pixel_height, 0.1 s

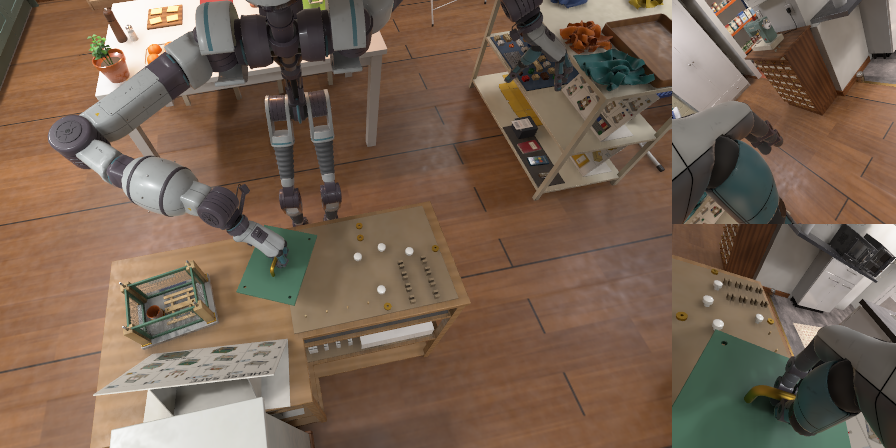R -224 1038 512, 0 100 -2, 88 -1 -47, 0, tips 21 56 152, 33 66 154, 9 65 153. L 572 801 978, 1 100 0, -96 1 27, 119, tips 22 14 152, 30 -130 154, 6 -130 154. Base. Camera 1210, -3 86 52, 100 4 0

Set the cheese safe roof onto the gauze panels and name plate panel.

R254257203500517500500t503521491i498489496m499491495 L533080409500500500500 B500500500
